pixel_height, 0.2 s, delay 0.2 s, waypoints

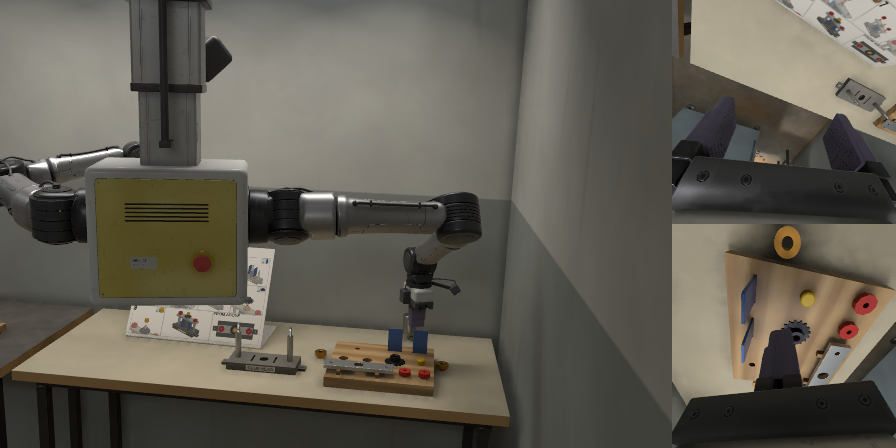R 239 623 1729, 0 100 0, 24 0 -97, 0. L -530 376 1806, 0 100 0, 99 0 12, 94. Base. Camera 760, 1 20 98, 100 -3 0

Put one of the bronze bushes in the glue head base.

R431323133500521500500 L138217384 B500500500
